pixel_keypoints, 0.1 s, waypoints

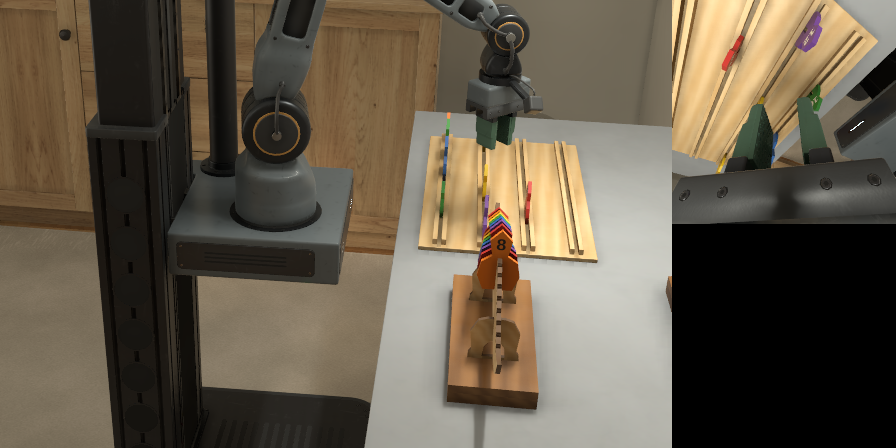R 268 -147 1859, -2 89 46, -81 25 -53, 27. Base. Camera 888, 2 -89 -46

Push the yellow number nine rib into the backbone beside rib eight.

R661255541665349538643355542
